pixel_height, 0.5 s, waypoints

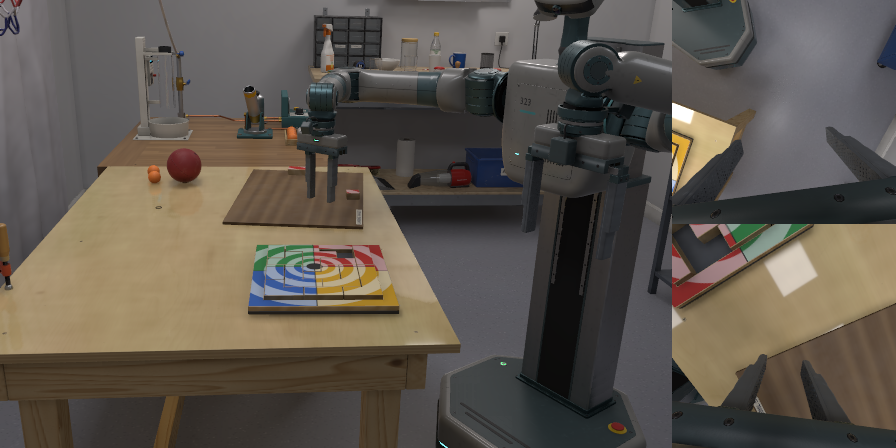R -27 528 1750, 0 100 0, -82 1 57, 53. L 364 361 1006, 0 100 0, 58 0 -81, 128. Base. Camera 620, 1 33 94, 100 -2 0

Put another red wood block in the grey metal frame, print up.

R309174092501541500500 L564236259
